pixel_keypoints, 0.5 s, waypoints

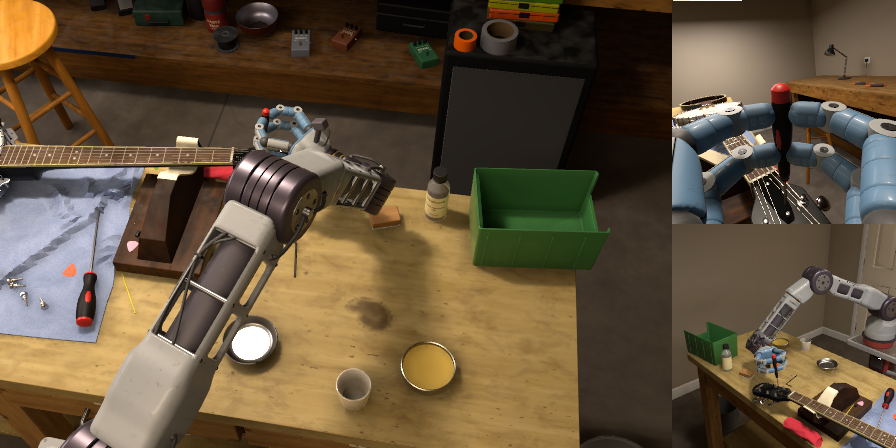R -142 -197 1432, -82 -53 23, 55 -60 58, 9, tips 18 -13 130, 18 11 130, -18 9 131, -18 -11 131. Base. Camera 1194, -2 -61 -79

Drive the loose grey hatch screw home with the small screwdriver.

R486373517425354500428343497t500516489i501473478m501478484r501525480 B500500500
